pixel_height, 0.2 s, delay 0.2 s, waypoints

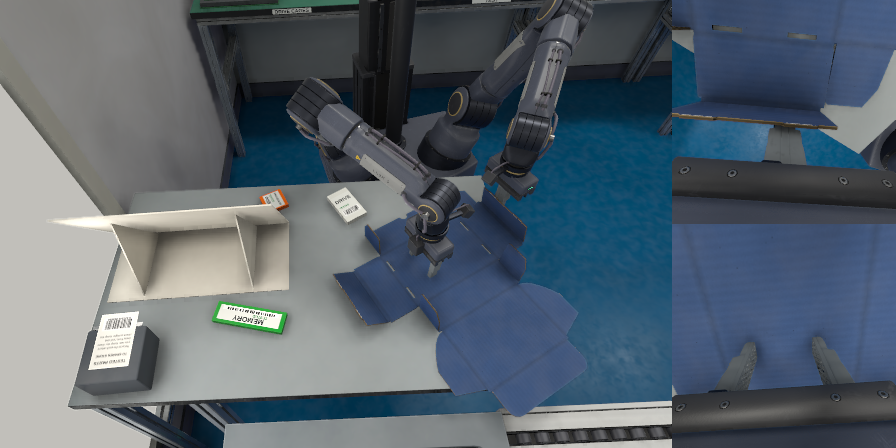R 173 876 525, 0 100 0, 50 0 -86, 60. L 372 839 667, 0 100 0, -50 1 86, 0. Base. Camera 891, -3 81 59, 100 4 0

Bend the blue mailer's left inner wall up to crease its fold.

R421262003499500500501 L484183040500509500501 B500500500
